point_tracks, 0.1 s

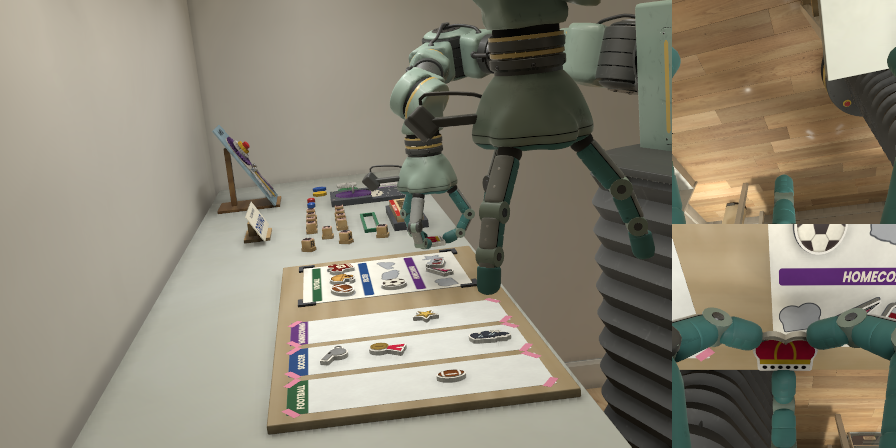R 157 34 1352, 11 97 21, 47 -24 85, 34, tips 0 -25 132, 22 13 132, -21 12 132. L 171 21 701, 12 97 22, -32 -17 93, 142, tips 0 82 147, 71 -41 147, -71 -41 147. Base. Camera 1251, -11 -97 -22
0: (425.2, 171.0, 1.326)
1: (425.4, 248.0, 1.329)
2: (437.9, 239.4, 1.375)
3: (0.000, -0.025, 0.132)
4: (0.022, 0.013, 0.132)
5: (-0.021, 0.012, 0.132)
10: (529.4, 106.0, 0.675)
11: (490.6, 230.8, 0.776)
12: (597.9, 270.1, 0.626)
13: (0.000, 0.082, 0.147)
14: (0.071, -0.041, 0.147)
15: (-0.071, -0.041, 0.147)
base: (0.000, 0.000, 0.000)

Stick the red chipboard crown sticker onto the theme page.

0: (433.5, 174.0, 1.345)
1: (437.5, 248.7, 1.354)
2: (442.2, 242.3, 1.389)
3: (0.000, -0.021, 0.130)
4: (0.015, 0.009, 0.129)
5: (-0.014, 0.009, 0.129)
10: (529.3, 105.9, 0.675)
11: (490.5, 230.7, 0.777)
12: (597.7, 270.0, 0.626)
